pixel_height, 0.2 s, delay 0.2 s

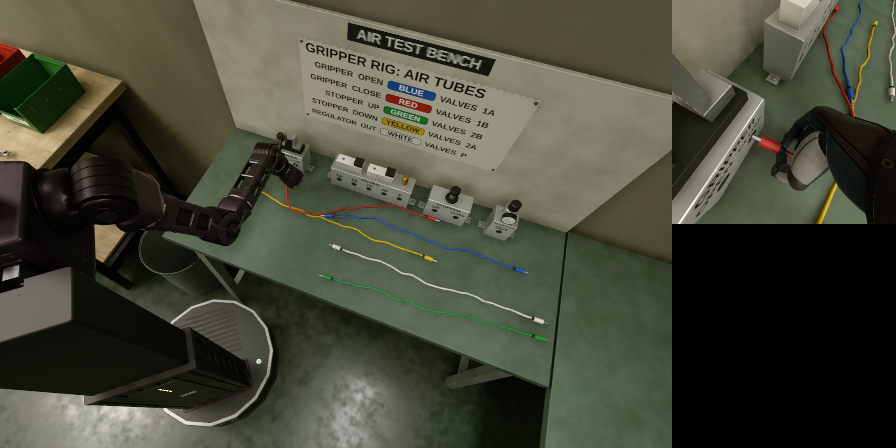R -146 1016 716, -24 87 44, 85 41 -34, 0, tips 14 29 91, 16 45 92, 6 38 54, -9 36 47, -18 35 43. Base. Camera 1046, 1 89 46, 100 -1 0

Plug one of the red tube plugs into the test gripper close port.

R290174033500500500499t501507497i501494496m500500500r500500500l500500500 B500500500
